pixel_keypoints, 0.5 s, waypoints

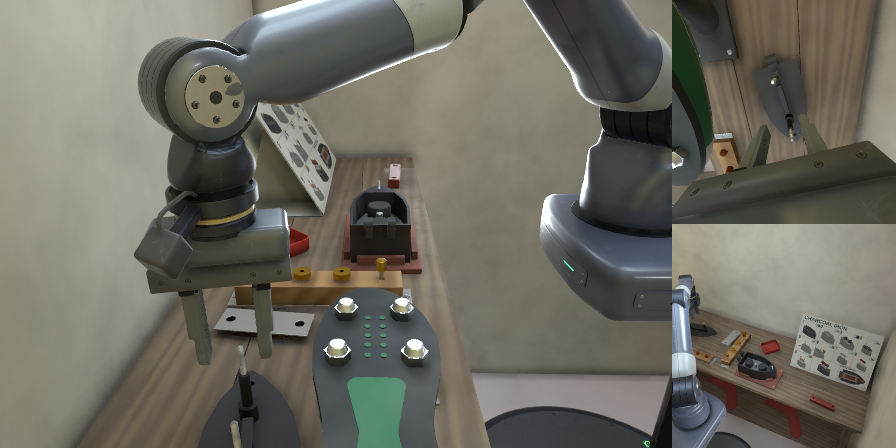R -91 108 444, 3 91 41, -99 8 -10, 43. Base. Camera 412, -4 -92 -40

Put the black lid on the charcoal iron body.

R387589556432748547373759549 B500500500
